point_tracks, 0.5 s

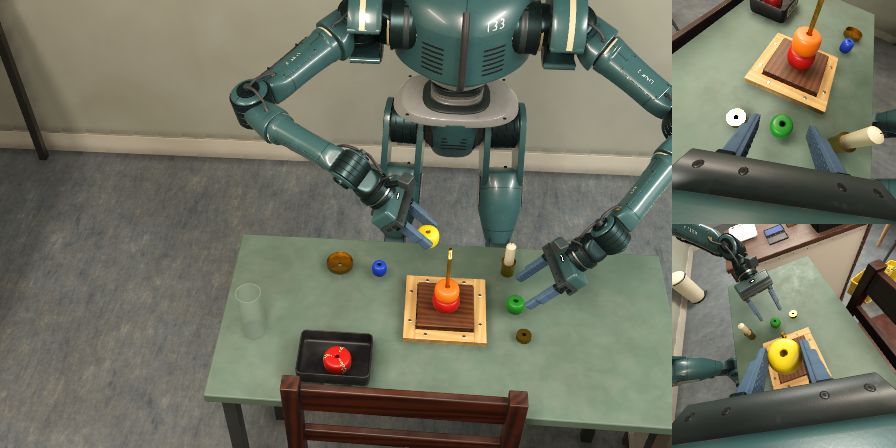R 181 19 1685, 73 59 35, -25 71 -66, 43. L 403 139 1801, -70 55 45, -12 -71 70, 65. Base. Camera 1464, -3 -70 -72
0: (383.3, 196.2, 1.643)
1: (429.5, 221.2, 1.706)
2: (423.8, 243.9, 1.664)
10: (573.2, 258.4, 1.748)
11: (520.7, 273.8, 1.831)
12: (531.6, 304.5, 1.772)
base: (0.000, 0.000, 0.000)

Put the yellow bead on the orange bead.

0: (403.4, 200.2, 1.638)
1: (448.7, 226.6, 1.697)
2: (444.2, 246.5, 1.661)
